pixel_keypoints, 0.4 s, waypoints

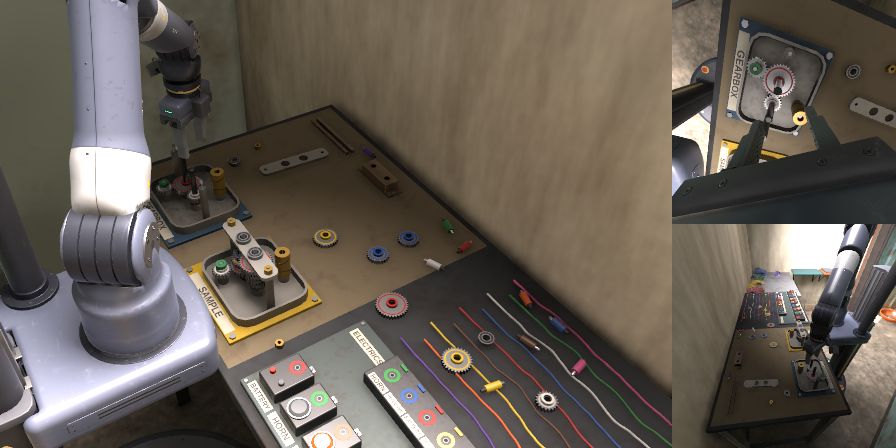R -286 -160 1356, -2 74 67, 39 -61 69, 53. Base. Camera 939, 1 -75 -67

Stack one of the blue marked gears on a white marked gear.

R416344481411437482429405482 B500500500
